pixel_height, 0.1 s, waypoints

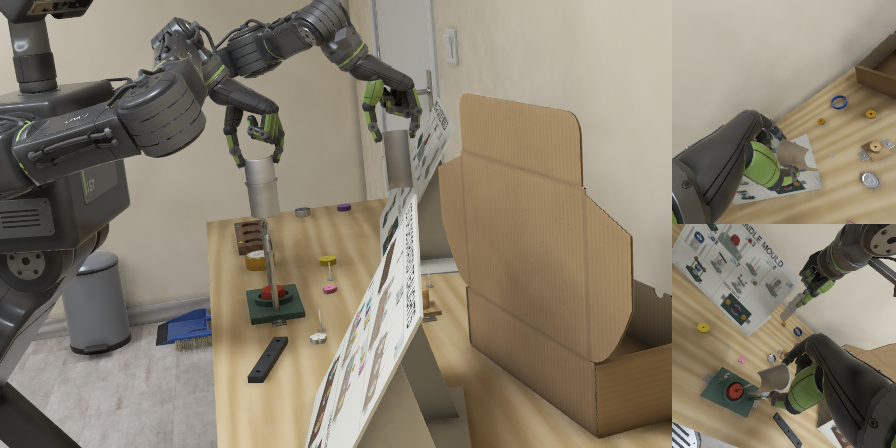R -153 262 1473, 0 100 -2, 99 0 15, 27, tips 15 17 124, 15 73 125, 6 45 63, -10 43 56, -22 41 51. L 75 253 1531, 0 100 0, -99 0 -16, 27, tips 15 -17 124, 15 -74 125, 7 -45 63, -10 -43 56, -22 -42 51. Base. Camera 525, -3 25 97, 99 10 0

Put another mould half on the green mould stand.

R256157261501499501485t501515498i502485497m500500500r500500500l501499501 L394131273500500500486t501485498i502514498m500500500r501501500l501501501 B500499500
